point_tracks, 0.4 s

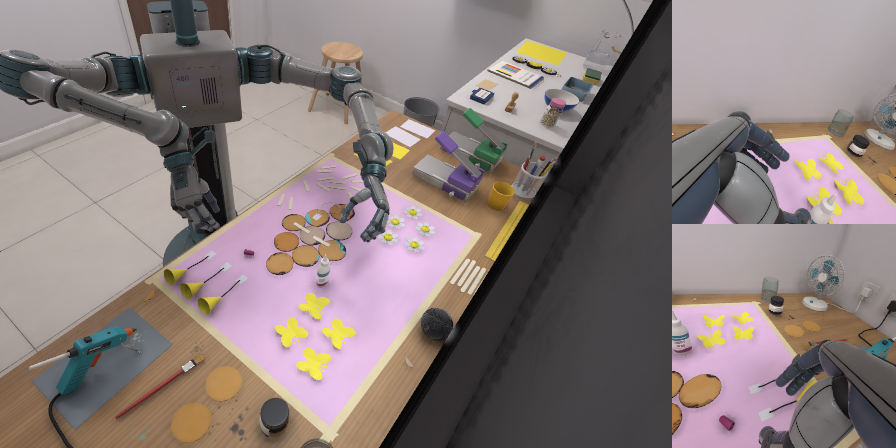R -296 -18 977, 34 63 70, 9 72 -69, 45, tips 15 18 122, 24 78 123, 6 77 123, -9 31 78, -18 32 70. L 46 6 976, -64 77 -4, -69 -56 46, 55, tips 15 -12 122, 21 -82 123, 4 -82 123, -13 -83 119, -28 -85 106. Camera 846, 9 -70 -71
0: (182.6, 180.9, 0.893)
1: (214.1, 206.5, 0.999)
2: (210.9, 225.4, 0.955)
3: (0.015, 0.018, 0.122)
4: (0.024, 0.078, 0.123)
5: (0.006, 0.077, 0.123)
6: (-0.009, 0.031, 0.078)
7: (-0.018, 0.032, 0.070)
10: (385.8, 187.6, 0.980)
11: (343.2, 217.1, 0.993)
12: (365.4, 234.5, 0.959)
13: (0.015, -0.012, 0.122)
14: (0.021, -0.082, 0.123)
15: (0.004, -0.082, 0.123)
16: (-0.013, -0.083, 0.119)
17: (-0.028, -0.085, 0.106)

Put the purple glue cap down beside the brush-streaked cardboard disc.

done
